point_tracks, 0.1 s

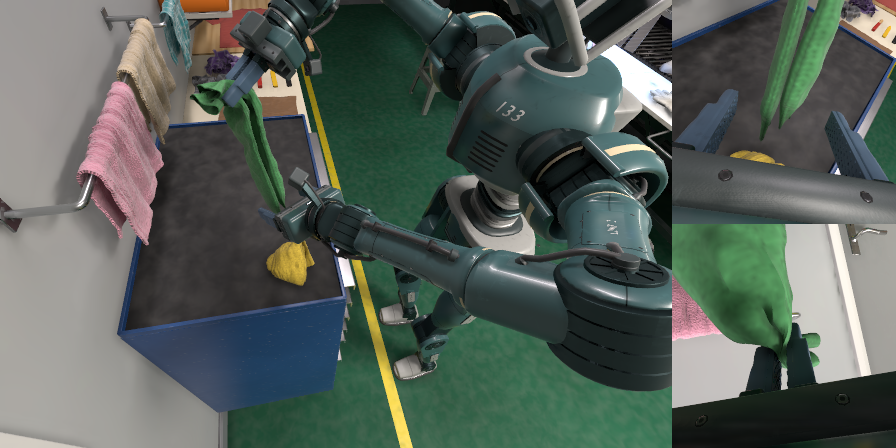R -164 -197 518, -64 77 3, 69 59 -43, 7. L -99 -42 648, -61 -24 76, 74 -51 43, 81. Base. Camera 1639, 4 -62 -79
0: (277.2, 32.2, 0.515)
1: (222.7, 90.2, 0.524)
2: (232.4, 97.6, 0.513)
10: (319.1, 215.6, 0.557)
11: (303.9, 188.9, 0.669)
12: (261.1, 214.4, 0.626)
base: (0.000, 0.000, 0.000)

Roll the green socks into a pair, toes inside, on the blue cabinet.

0: (277.1, 32.2, 0.515)
1: (222.8, 90.3, 0.524)
2: (232.3, 97.6, 0.513)
10: (313.5, 210.5, 0.565)
11: (300.4, 186.1, 0.679)
12: (257.7, 210.8, 0.636)
